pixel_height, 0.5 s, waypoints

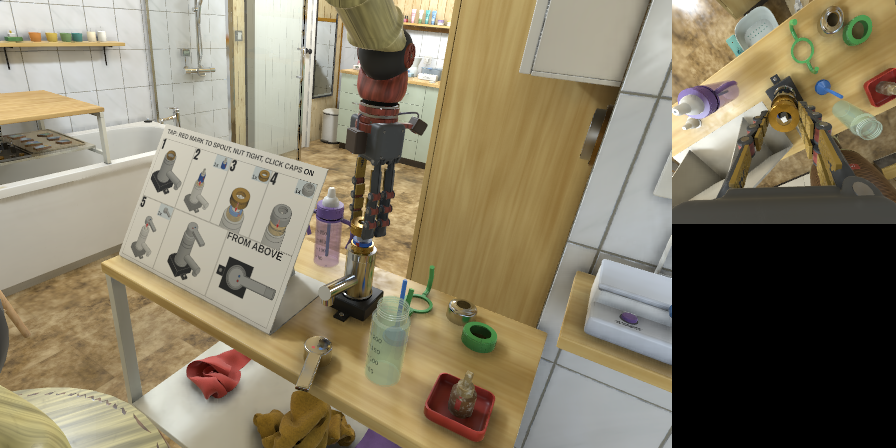R 78 320 694, 0 100 0, 47 1 -88, 46. Camera 503, 3 43 90, 100 -8 0

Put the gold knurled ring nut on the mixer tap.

R364222176500500500490
